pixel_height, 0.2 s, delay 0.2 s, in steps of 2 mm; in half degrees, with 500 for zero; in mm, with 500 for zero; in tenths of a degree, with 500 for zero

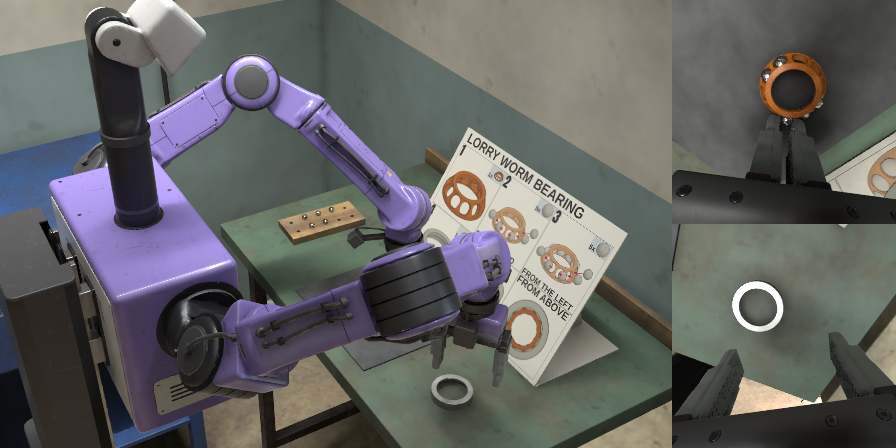R 199 947 1005, 0 100 0, 91 0 -41, 87. L 113 1025 1263, 0 100 0, 41 0 91, 11. Base. Camera 1911, 0 56 83, 100 1 0

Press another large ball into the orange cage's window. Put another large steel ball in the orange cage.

R467366482500500500500 L400301443500500500521 B500500500
